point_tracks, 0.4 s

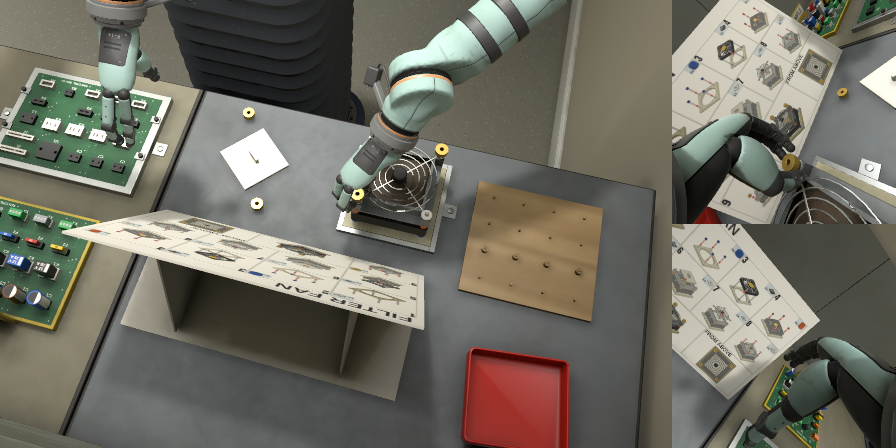R -250 -150 814, 0 39 92, -25 89 -38, 81, tips 13 -10 103, 18 89 104, 3 90 105. L 30 -46 927, 1 39 92, 69 -67 28, 22, tips 12 -21 104, 20 -57 105, 5 -56 106. Base. Camera 933, 0 -39 -92
0: (107.9, 44.7, 0.704)
1: (153.2, 74.1, 0.833)
2: (124.1, 138.8, 0.795)
3: (0.013, -0.010, 0.103)
4: (0.018, 0.089, 0.104)
5: (0.003, 0.090, 0.105)
10: (358.2, 150.5, 0.817)
11: (365.7, 181.6, 0.933)
12: (345.9, 200.8, 0.921)
13: (0.012, -0.021, 0.104)
14: (0.020, -0.057, 0.105)
15: (0.005, -0.056, 0.106)
base: (0.000, 0.000, 0.000)

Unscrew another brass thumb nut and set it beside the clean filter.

0: (108.2, 44.2, 0.704)
1: (153.4, 73.7, 0.833)
2: (124.4, 138.4, 0.795)
10: (358.7, 151.7, 0.815)
11: (370.7, 189.5, 0.928)
12: (342.4, 195.1, 0.924)
13: (0.012, -0.021, 0.105)
14: (0.020, -0.056, 0.105)
